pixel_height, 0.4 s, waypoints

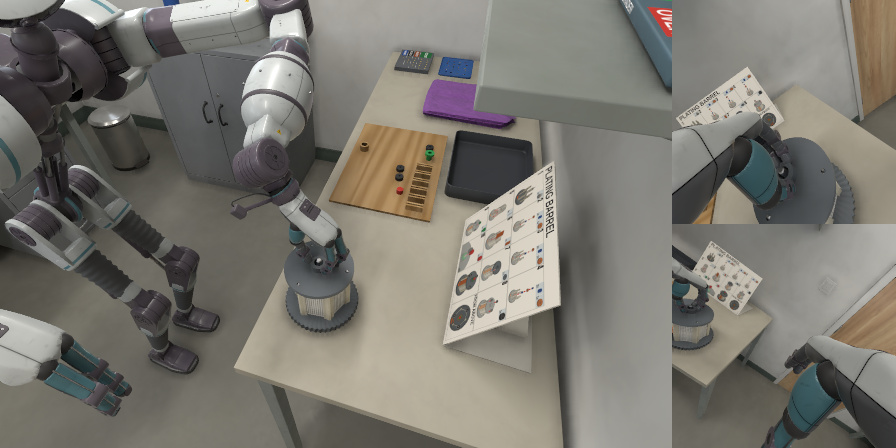R -361 504 193, 0 100 0, 96 0 -27, 119, tips 21 -14 152, 30 130 154, 6 130 155. L -53 677 518, 0 100 -1, -93 0 37, 26, tips 20 -34 153, 33 -80 155, 8 -82 154. Base. Camera 844, -1 73 68, 100 2 0

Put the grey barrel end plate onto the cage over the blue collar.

R069378339i500500500m500500500 L317262157500501500487t500501500i500499500m500499500 B501501500
